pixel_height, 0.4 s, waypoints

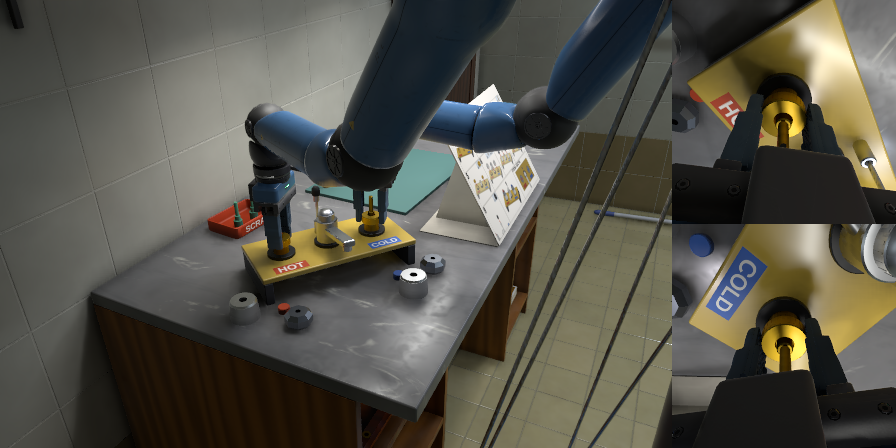R 46 507 1036, 0 100 0, -96 0 29, 38. L -135 506 956, 0 100 0, 28 0 96, 38. Base. Camera 601, -2 45 89, 100 5 0

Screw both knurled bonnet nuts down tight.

R370213095499597500490 L279236095500595499490 B500500500
